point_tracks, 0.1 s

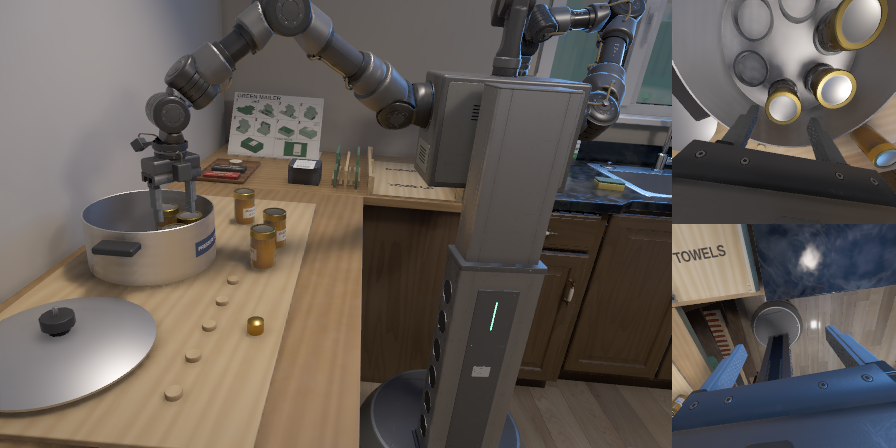R 558 -358 1450, -7 92 38, 100 5 6, 110. L -346 -28 962, -7 92 38, 60 -27 76, 68. Base. Camera 508, 7 -93 -37
0: (515.2, 73.5, 1.405)
1: (487.5, 111.2, 1.446)
2: (526.6, 113.6, 1.454)
10: (170.0, 155.4, 0.917)
11: (191.3, 205.3, 0.996)
12: (155.6, 215.4, 0.929)
base: (0.000, 0.000, 0.000)

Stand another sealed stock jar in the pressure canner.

0: (515.3, 73.6, 1.405)
1: (487.6, 111.2, 1.446)
2: (526.6, 113.7, 1.454)
10: (170.7, 142.9, 0.930)
11: (193.6, 192.7, 1.012)
12: (154.4, 202.8, 0.938)
